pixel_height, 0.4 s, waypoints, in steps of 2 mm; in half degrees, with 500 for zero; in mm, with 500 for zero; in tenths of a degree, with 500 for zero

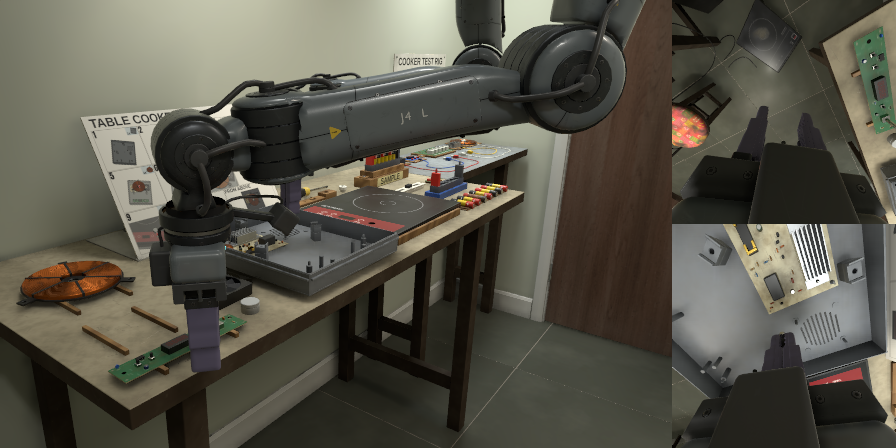R -89 312 1087, 0 100 0, -64 0 77, 5. L -132 297 505, 0 100 1, -21 -1 98, 40. Base. Camera 1195, 0 30 95, 100 -2 0

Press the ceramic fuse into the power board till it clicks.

R275225441500483500495 L205345449 B500500500
